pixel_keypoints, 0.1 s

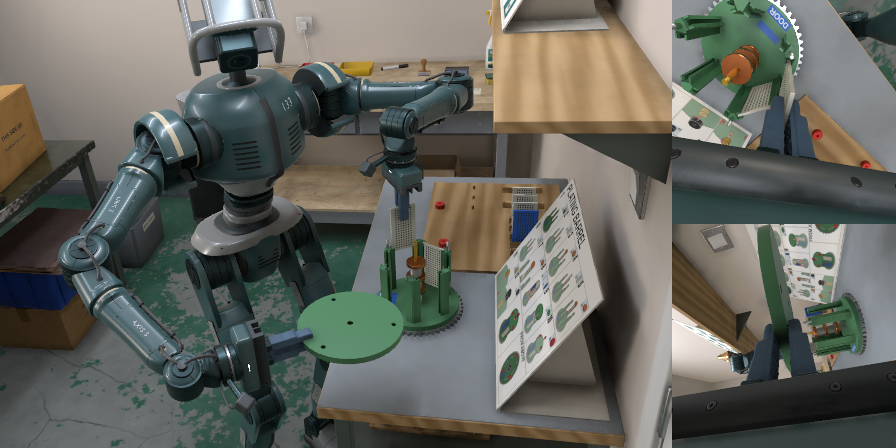R -52 197 1107, 92 -24 30, 6 86 50, 12. L 144 -23 1405, 8 86 50, -31 -45 84, 3. Base. Camera 905, -8 -86 -50

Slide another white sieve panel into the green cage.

R401702500468663502469677497 L563413503564485501567490505
